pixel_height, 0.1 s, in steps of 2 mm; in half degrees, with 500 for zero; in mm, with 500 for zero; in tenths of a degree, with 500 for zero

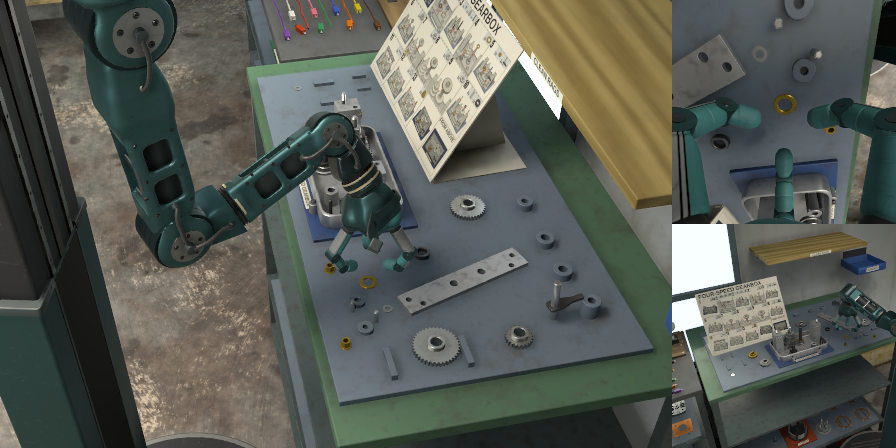R 44 1022 1056, 0 100 0, -89 0 46, 48, tips 0 -32 136, 28 16 136, -28 16 136. Base. Camera 1941, -1 66 75, 100 1 0

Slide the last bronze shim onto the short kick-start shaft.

R368271449500503500501t500500500i500501500m500500500 B500500500
